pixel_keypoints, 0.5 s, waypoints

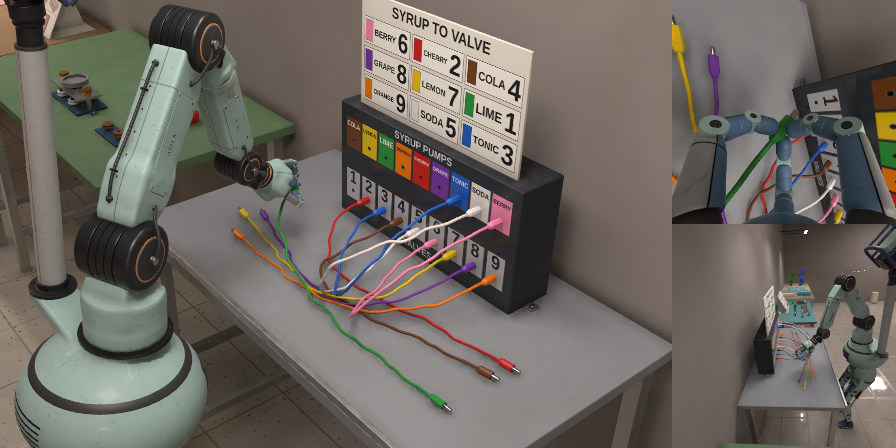R -98 -78 1997, 40 17 90, 90 -25 -35, 12, tips 0 -16 133, 9 6 131, -13 7 133. Base. Camera 1101, 0 -85 -52

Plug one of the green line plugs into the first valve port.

R451411533479440522486439522t500510492i500499500m511488488 B500500500
